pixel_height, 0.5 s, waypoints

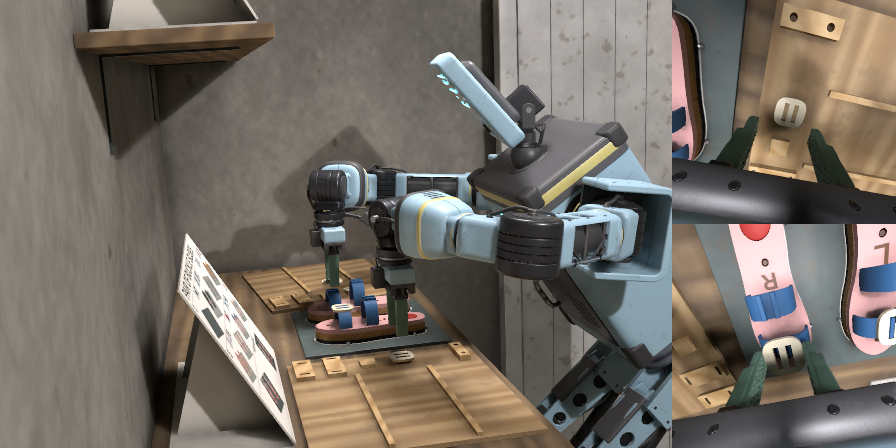R -36 454 1683, -2 100 0, 17 1 -99, 42. L 87 478 1408, -1 100 0, 16 0 -99, 57. Base. Camera 559, -1 19 98, 100 6 0

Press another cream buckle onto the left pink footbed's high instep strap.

R331278103500500500492 L400331067500500500500 B500500500
